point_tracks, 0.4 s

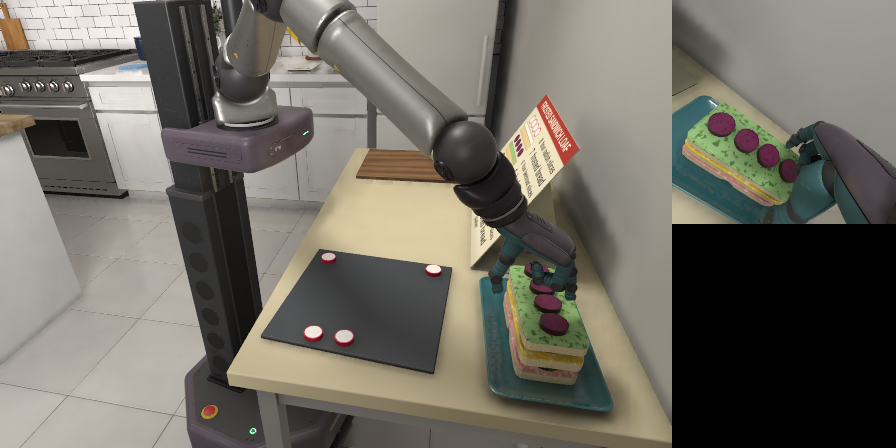R 282 94 638, 4 88 47, 98 6 -19, 55, tips 16 1 123, 15 99 125, 6 43 74, -10 40 66, -21 39 59. Base. Camera 522, -4 -88 -47
0: (546.1, 213.6, 0.582)
1: (503.4, 285.8, 0.645)
2: (558.8, 290.4, 0.631)
3: (0.016, 0.001, 0.123)
4: (0.015, 0.099, 0.125)
5: (0.006, 0.043, 0.074)
6: (-0.010, 0.040, 0.066)
7: (-0.021, 0.039, 0.059)
base: (0.000, 0.000, 0.000)

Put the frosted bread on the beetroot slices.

0: (481.2, 183.9, 0.669)
1: (445.0, 249.9, 0.733)
2: (500.4, 253.1, 0.718)
3: (0.015, -0.010, 0.124)
4: (0.015, 0.103, 0.125)
5: (0.006, 0.043, 0.073)
6: (-0.010, 0.040, 0.065)
